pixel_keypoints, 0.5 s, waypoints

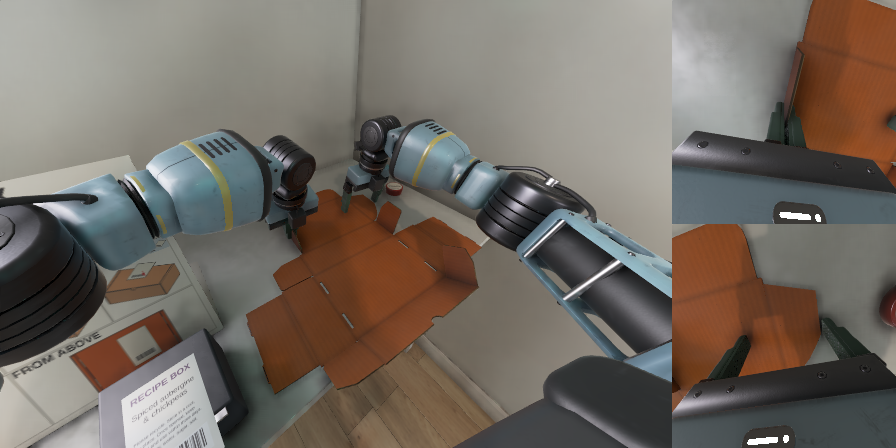R 71 -63 654, -14 67 72, 84 -31 45, 100. L -110 20 543, -14 59 80, 83 -36 41, 2. Base. Head -19 40. Camera 393, 0 -76 -65

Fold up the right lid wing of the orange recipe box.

R529404463502468469534453466 L454461504458509501453513506 B500499500
